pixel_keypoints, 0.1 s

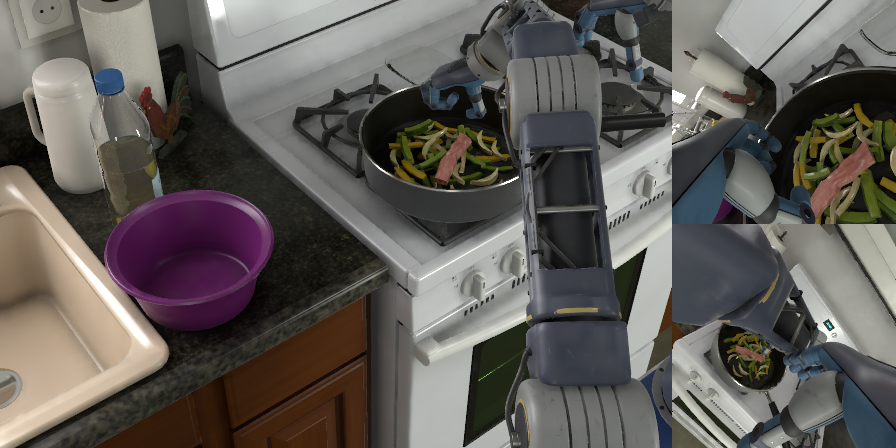R 336 -208 1182, 3 75 66, -59 -52 62, 81, tips 13 -10 103, 18 89 104, 3 90 105, -11 90 102. L 182 -173 1484, 3 75 66, 90 27 -34, 30, tips 13 -10 91, 13 -69 91, 6 -36 62, -9 -34 55. Camera 1932, -3 -75 -66

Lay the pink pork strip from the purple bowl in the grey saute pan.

R782129500 L610206471624316472590304473t500500500i500500500m500500499r500500500
